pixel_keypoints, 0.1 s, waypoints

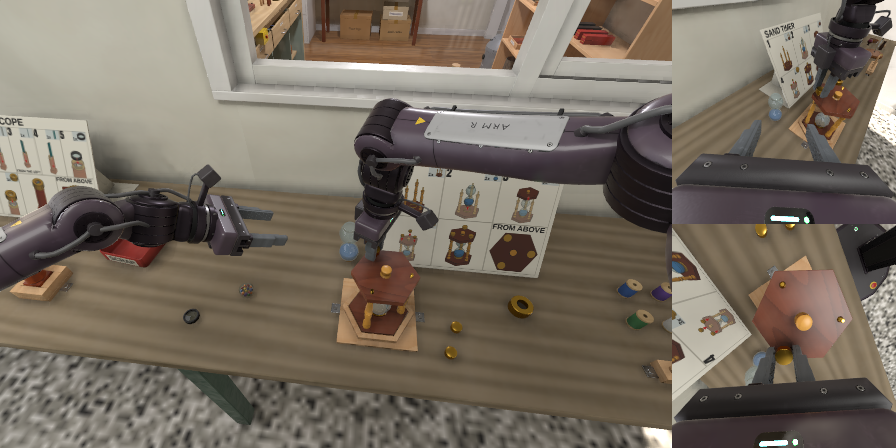R 80 53 645, 0 68 74, -54 62 -57, 24. L -122 6 601, 74 6 67, 48 64 -60, 64. Base. Head 6 47. Camera 1518, 0 -68 -73

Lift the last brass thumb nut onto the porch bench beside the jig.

R544475501537527499537546502 L374497499444525499429483498 B501500500 E498499
